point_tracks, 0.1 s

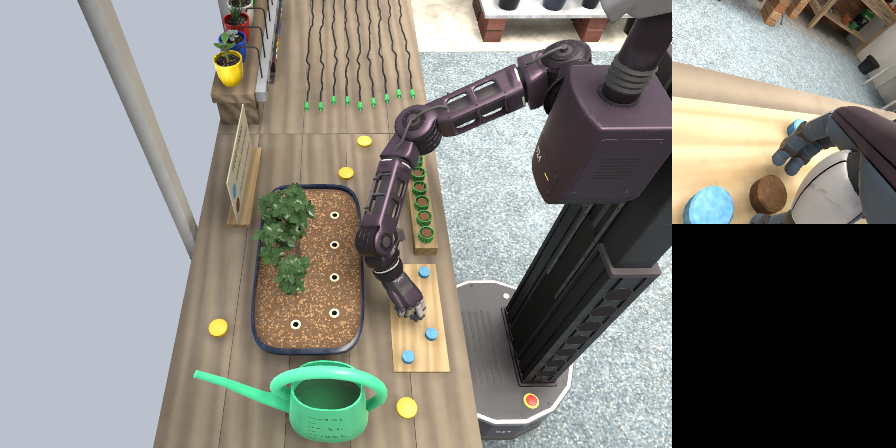R 158 188 1144, 1 60 80, 71 56 -42, 40, tips 13 13 104, 20 65 105, 5 66 105, -8 34 55, -18 33 50. Base. Camera 1060, -1 -60 -80
0: (410.7, 278.9, 1.048)
1: (394.7, 297.6, 1.157)
2: (415.0, 314.2, 1.131)
3: (0.013, 0.013, 0.104)
4: (0.020, 0.065, 0.105)
5: (0.005, 0.066, 0.105)
6: (-0.008, 0.034, 0.055)
7: (-0.018, 0.033, 0.050)
base: (0.000, 0.000, 0.000)

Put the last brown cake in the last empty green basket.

0: (410.7, 279.7, 1.051)
1: (394.7, 298.3, 1.160)
2: (414.9, 314.8, 1.135)
3: (0.013, 0.012, 0.104)
6: (-0.008, 0.033, 0.054)
